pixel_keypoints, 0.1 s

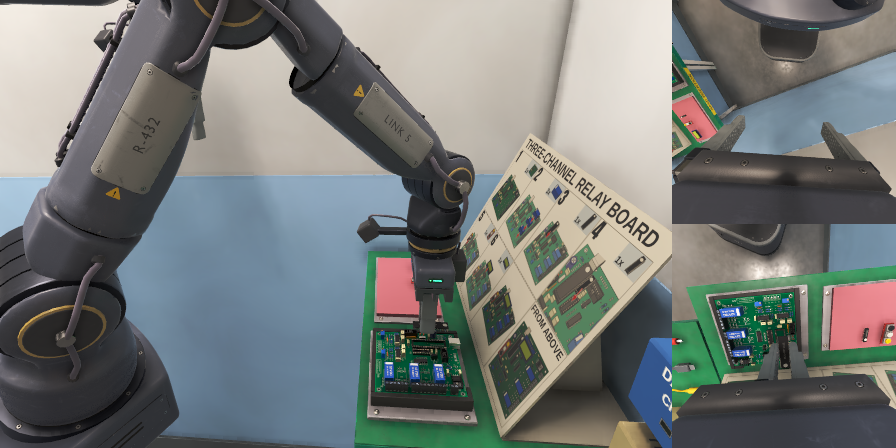R 135 142 595, 4 90 43, 11 -43 89, 14. L -283 -166 704, 4 90 43, -85 -19 49, 110. Base. Camera 460, -4 -90 -43

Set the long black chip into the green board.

R594552504590665506588645500 L324248500316353500365362500 B500500500
